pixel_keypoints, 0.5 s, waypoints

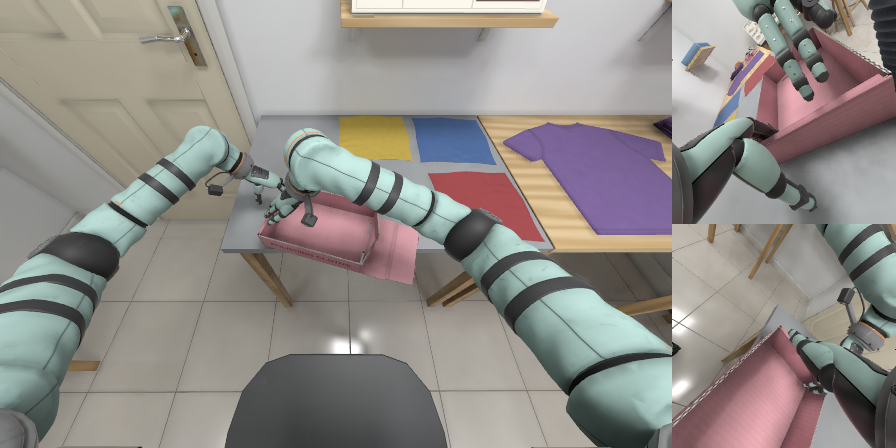R -79 -9 514, 28 50 82, -92 -11 38, 23, tips 46 87 62, 23 122 80, 4 124 90. L -168 -66 620, 0 54 84, -99 9 -6, 74, tips 13 4 105, 18 -83 105, 4 -83 105. Base. Head 0 45. Camera 1279, 0 -54 -84

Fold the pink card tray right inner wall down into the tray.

R490449403516505421495500426t500500500i500500500m499504496 L421385404417445421451442421t500500500i500500500m500500500 B500500500
